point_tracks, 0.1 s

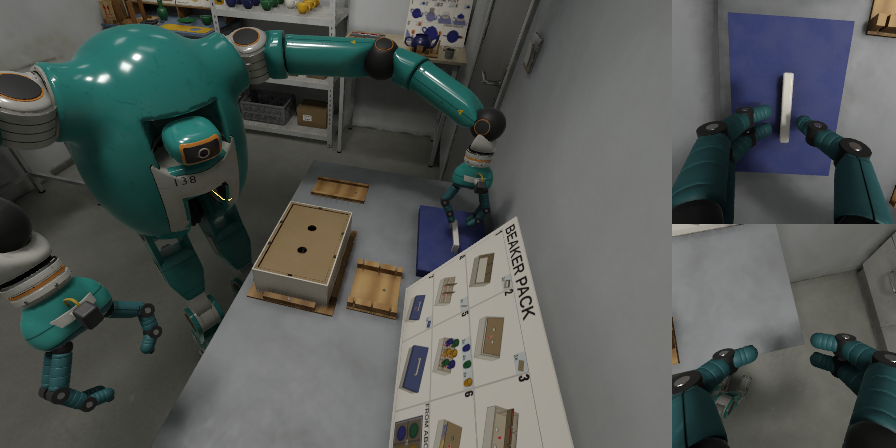R -278 199 453, 38 82 42, -41 56 -72, 53, tips 0 -36 133, 12 34 134, -12 35 134. L 316 -14 856, -6 86 50, -98 -15 13, 26, tips 0 22 146, 12 -21 146, -12 -21 147. Base. Camera 645, 3 -74 -67
0: (63.1, 306.9, 0.403)
1: (149.7, 348.6, 0.480)
2: (103.1, 396.6, 0.427)
3: (0.000, -0.036, 0.133)
4: (0.012, 0.034, 0.134)
5: (-0.012, 0.035, 0.134)
10: (472.7, 173.1, 0.796)
11: (450.6, 216.1, 0.859)
12: (469.3, 218.8, 0.853)
13: (0.000, 0.022, 0.146)
14: (0.012, -0.021, 0.146)
15: (-0.012, -0.021, 0.147)
base: (0.000, 0.000, 0.000)

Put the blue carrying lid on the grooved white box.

0: (63.1, 307.0, 0.403)
1: (149.9, 348.5, 0.480)
2: (103.0, 396.9, 0.427)
10: (471.7, 178.5, 0.798)
11: (449.0, 220.6, 0.862)
12: (467.6, 223.7, 0.856)
14: (0.012, -0.021, 0.147)
